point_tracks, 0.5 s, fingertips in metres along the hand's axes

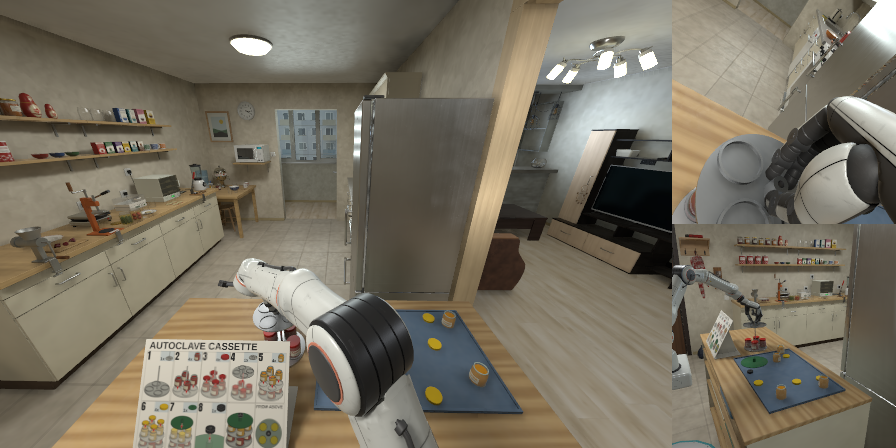R -218 307 834, 0 89 46, 16 -45 88, 10, tips 22 50 176, 34 80 179, 9 81 178, -15 61 79, -31 59 72. Base. Camera 819, 0 -93 -37
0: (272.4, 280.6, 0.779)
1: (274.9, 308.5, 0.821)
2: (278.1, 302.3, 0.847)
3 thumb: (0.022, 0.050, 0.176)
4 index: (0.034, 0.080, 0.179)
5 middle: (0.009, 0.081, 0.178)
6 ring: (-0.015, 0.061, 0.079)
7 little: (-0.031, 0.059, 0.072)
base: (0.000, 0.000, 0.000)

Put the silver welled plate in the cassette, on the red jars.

0: (272.9, 283.2, 0.782)
1: (275.8, 309.8, 0.829)
2: (277.9, 305.6, 0.847)
3 thumb: (0.021, 0.067, 0.171)
4 index: (0.032, 0.070, 0.175)
5 middle: (0.009, 0.073, 0.174)
7 little: (-0.030, 0.059, 0.072)
